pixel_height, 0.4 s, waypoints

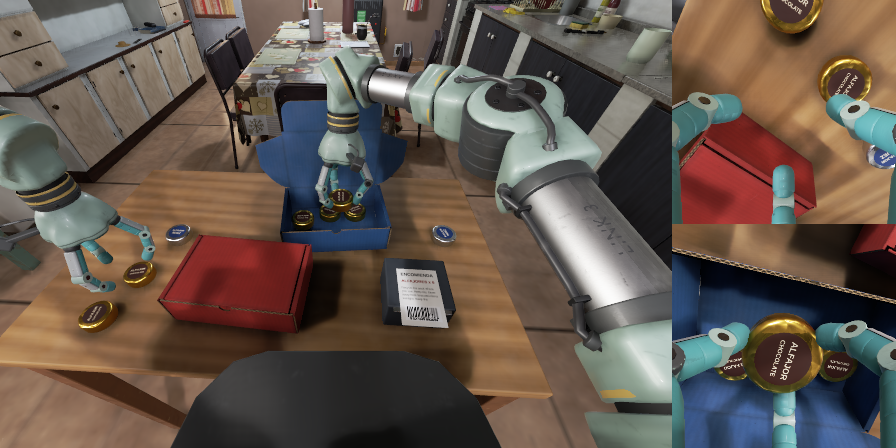R 11 391 475, -2 99 -15, -97 2 23, 52, tips 0 -35 147, 29 17 146, -29 17 146. L -390 404 296, 5 100 -4, -90 7 43, 68, tips 0 42 146, 36 -21 146, -36 -21 146. Base. Head 0 45. Camera 518, 0 71 70, 100 0 0

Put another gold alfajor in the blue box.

R316202108497542501485t500504499i495497499m504497499 L075296079494500500501t500500500i500500500m500500500 B500500500
